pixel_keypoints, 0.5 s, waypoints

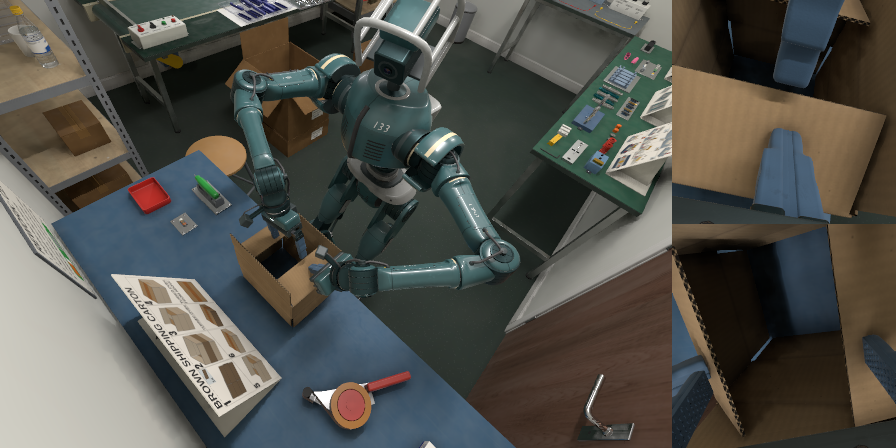R -131 53 889, 11 73 67, -71 -41 57, 110. L -60 121 877, -57 -1 82, 69 -54 48, 0. Base. Camera 1019, 11 -56 -82

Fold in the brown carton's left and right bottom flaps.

R455508514470565548442524514 L508592527484571521477581517 B500500500
